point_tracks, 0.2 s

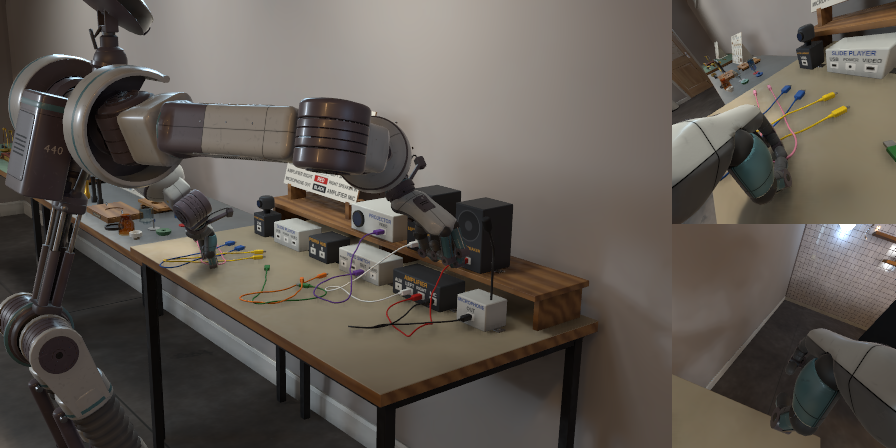R 226 86 1753, 21 90 39, 58 21 -79, 20, tips 24 30 133, 25 86 135, 9 54 93. L -366 130 2510, 19 94 29, 25 24 -94, 0, tips 24 -49 132, 28 -64 135, 9 -55 79. Base. Camera 1571, 0 -97 -26
0: (433.7, 212.4, 1.706)
1: (436.3, 261.6, 1.769)
2: (449.4, 266.3, 1.738)
3: (0.024, 0.030, 0.133)
4: (0.025, 0.086, 0.135)
5: (0.009, 0.054, 0.093)
10: (203.5, 229.1, 2.475)
11: (213.5, 267.3, 2.501)
12: (212.7, 265.4, 2.520)
13: (0.024, -0.049, 0.132)
14: (0.028, -0.064, 0.135)
15: (0.009, -0.055, 0.079)
base: (0.000, 0.000, 0.000)

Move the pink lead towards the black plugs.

0: (433.7, 212.3, 1.707)
1: (436.4, 261.6, 1.769)
2: (449.4, 266.3, 1.738)
5: (0.009, 0.054, 0.092)
10: (203.5, 227.0, 2.475)
11: (213.4, 265.3, 2.501)
12: (212.7, 263.3, 2.519)
13: (0.029, -0.075, 0.115)
14: (0.034, -0.039, 0.116)
15: (0.009, -0.056, 0.078)
